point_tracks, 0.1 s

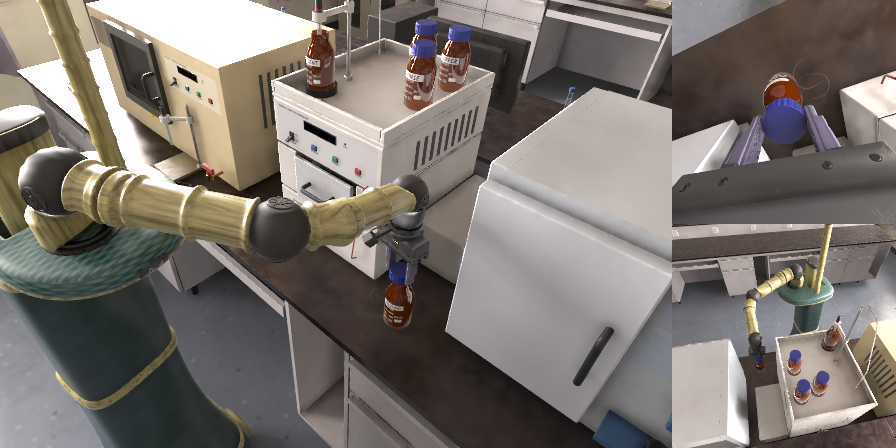R 147 109 1072, 1 76 65, -60 -51 61, 51. Camera 951, -1 -76 -65
0: (403.6, 231.2, 0.994)
1: (410.0, 279.5, 1.050)
2: (388.7, 261.6, 1.094)

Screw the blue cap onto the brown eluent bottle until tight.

0: (404.3, 236.1, 1.000)
1: (409.0, 282.6, 1.059)
2: (391.0, 267.1, 1.097)
